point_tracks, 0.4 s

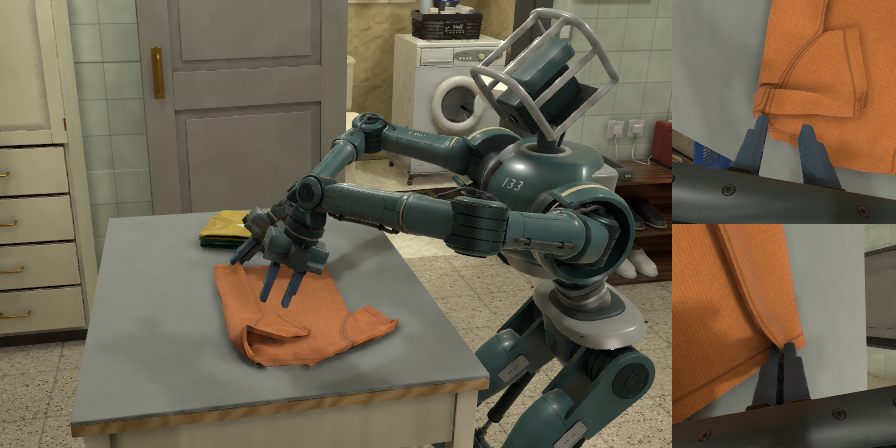R -223 83 1676, -72 69 8, -65 -64 -41, 3. L -109 132 1344, -38 89 26, 90 29 33, 31. Base. Camera 709, 1 -93 -36
0: (274.0, 223.4, 1.666)
1: (239.5, 263.0, 1.681)
2: (232.3, 256.8, 1.672)
10: (299.1, 237.7, 1.312)
11: (287.6, 299.9, 1.352)
12: (261.3, 292.6, 1.335)
base: (0.000, 0.000, 0.000)

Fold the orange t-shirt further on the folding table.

0: (274.0, 223.4, 1.666)
1: (239.8, 263.3, 1.681)
2: (231.9, 256.5, 1.671)
10: (279.7, 238.4, 1.301)
11: (272.4, 301.5, 1.343)
12: (243.7, 294.8, 1.325)
